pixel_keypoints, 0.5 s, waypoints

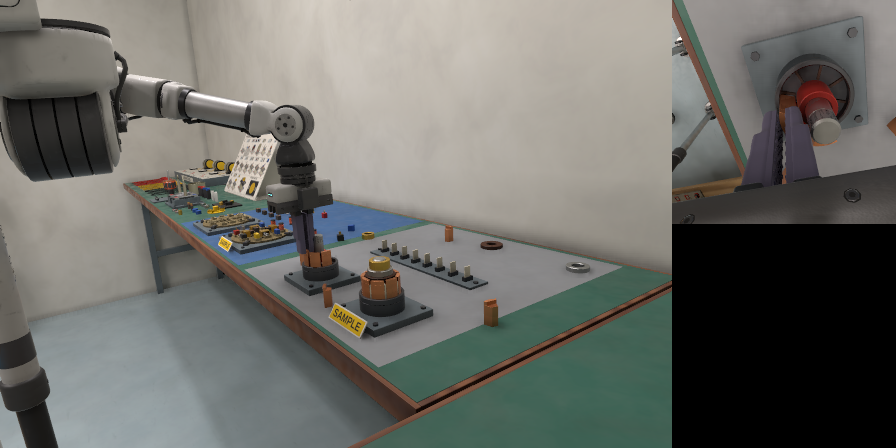R -58 41 849, 9 97 23, 86 -19 47, 5. Base. Camera 305, -8 -97 -23

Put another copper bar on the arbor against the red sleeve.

R463439500461537497477530503 B500500500
